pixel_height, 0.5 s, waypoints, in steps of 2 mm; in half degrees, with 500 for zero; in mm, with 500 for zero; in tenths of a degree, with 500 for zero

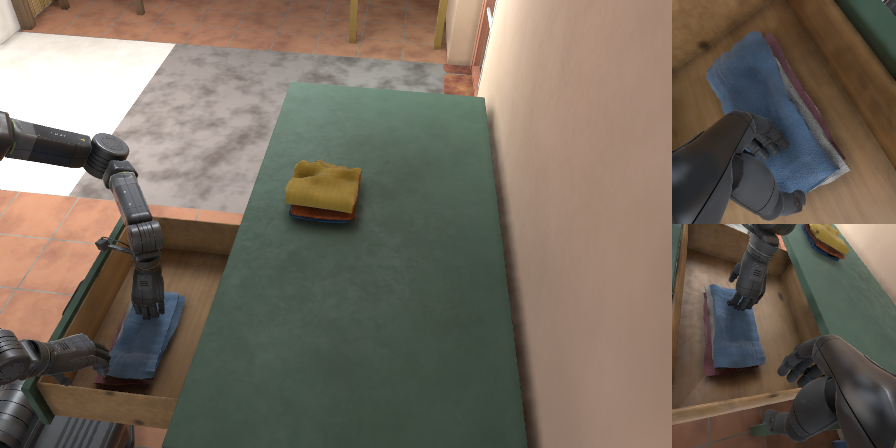R -495 1036 663, -7 100 6, 67 0 74, 43, tips 15 18 125, 21 76 125, 4 75 125, -12 75 122, -27 78 110. L -460 1181 977, -8 88 47, 5 -47 88, 52, tips 15 -13 124, 21 -80 125, 4 -81 125, -13 -81 122, -27 -83 109. Base. Camera 1878, 1 68 73, 100 -2 0

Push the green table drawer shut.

R079370421500500500499t500500500i500500500m500500500l500500499 L142275375455479503499t500500500i500499501m500500500r500500499l500501500 B500500500
